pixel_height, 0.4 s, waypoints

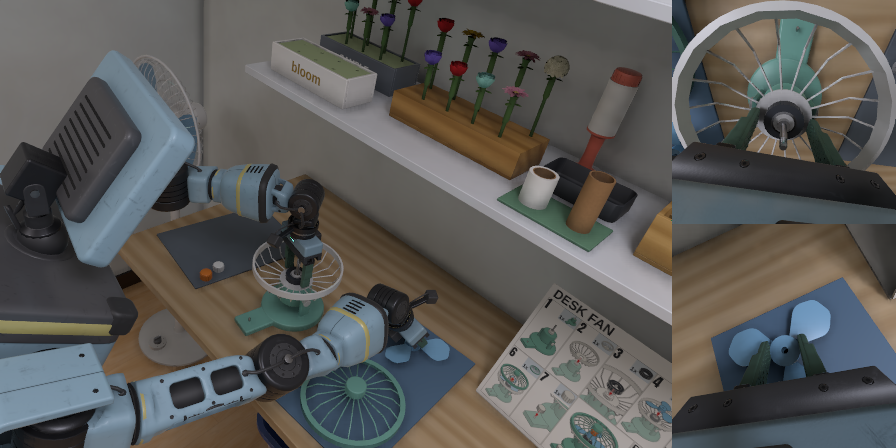R 328 929 884, 52 78 35, 56 0 -83, 38. L 29 847 971, 0 100 -1, -54 1 84, 66. Base. Camera 967, 8 58 81, 99 -14 0

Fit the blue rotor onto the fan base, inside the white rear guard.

R416304134499487501462 L289248184499458501500
